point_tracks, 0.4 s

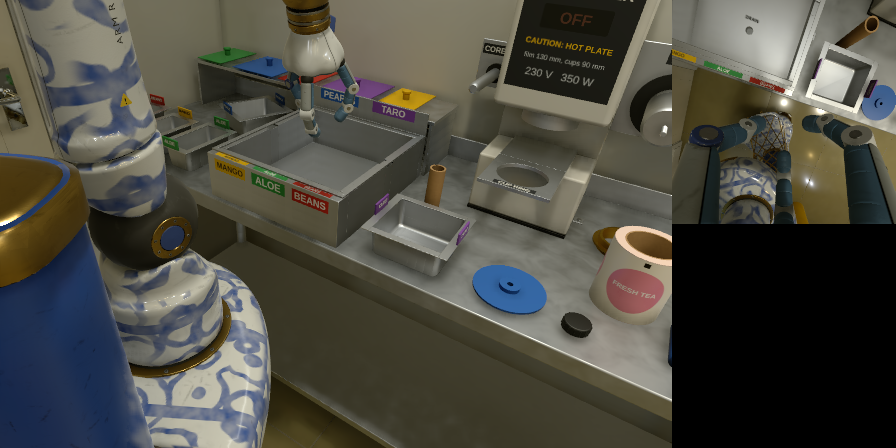R -26 -173 758, 7 70 71, 72 46 -53, 47, tips 0 -31 146, 27 16 146, -27 16 147. Base. Camera 1425, 5 -83 -56
0: (311.1, 45.1, 0.673)
1: (305.1, 109.8, 0.776)
2: (333.8, 123.8, 0.741)
3: (0.000, -0.031, 0.146)
4: (0.027, 0.016, 0.146)
5: (-0.027, 0.016, 0.147)
base: (0.000, 0.000, 0.000)

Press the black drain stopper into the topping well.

0: (254.5, 74.4, 0.719)
1: (255.6, 132.4, 0.821)
2: (290.6, 136.4, 0.801)
3: (0.000, -0.032, 0.146)
5: (-0.028, 0.015, 0.147)
